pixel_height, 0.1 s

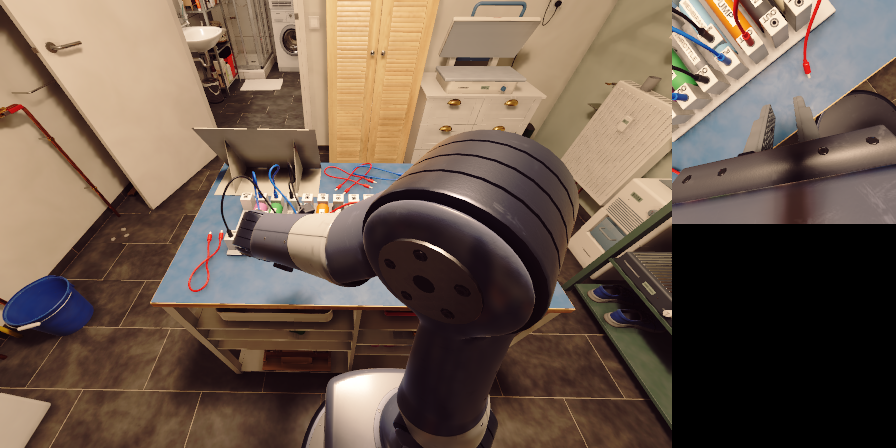R -74 522 371, 23 87 43, 92 -5 -40, 25. Base. Camera 692, 0 74 68, 100 0 0

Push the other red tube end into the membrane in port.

R319260139486493507500 B500500500
